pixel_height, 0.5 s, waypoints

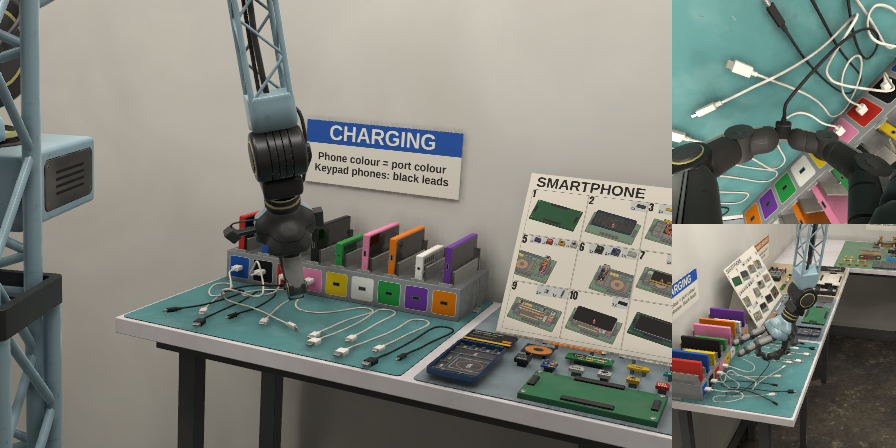R -58 431 1593, 9 88 46, -26 -43 87, 8, tips 0 -18 158, 30 126 155, 0 14 161, -30 127 155. Camera 495, 1 20 98, 100 -5 0

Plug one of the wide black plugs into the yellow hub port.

R280285063497557527492t500510493i500500500m500483490r500500500
